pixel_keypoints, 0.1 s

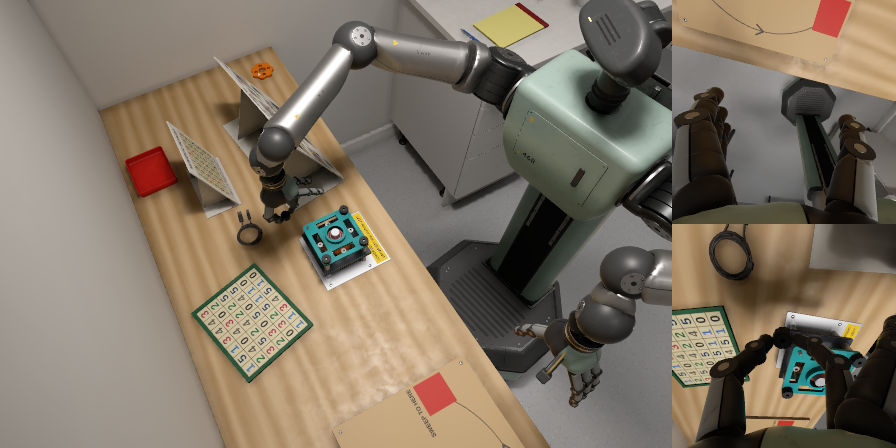R -130 -28 1277, 8 48 87, 73 -63 28, 20, tips 0 -22 147, 23 103 128, 0 17 148, -23 103 128. L 403 257 930, 3 51 86, -60 -67 43, 126, tips 0 76 145, 23 -74 147, 0 -74 147, -23 -74 147. Base. Camera 1222, -4 -51 -86

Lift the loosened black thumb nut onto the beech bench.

R439460538444501537451491533t500504499i500500500m500493498r500500500 L737673500
